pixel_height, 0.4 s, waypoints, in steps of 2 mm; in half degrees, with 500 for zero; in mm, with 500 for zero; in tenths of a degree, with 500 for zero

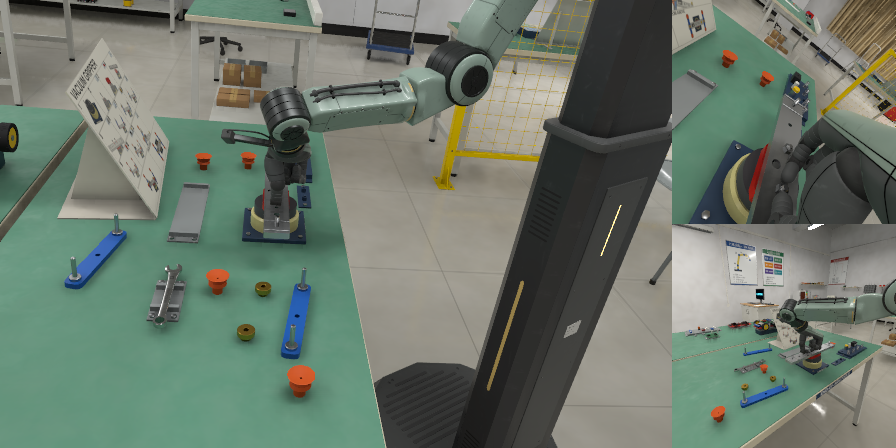R -53 547 1074, 1 100 5, 7 -5 100, 5, tips 22 38 129, 24 72 131, 8 54 76, -13 52 68. Base. Camera 1432, 6 48 87, 99 -11 0

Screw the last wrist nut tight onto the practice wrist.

R277197442499440500504t500498500i499505499m500499512r500497511 B500500500
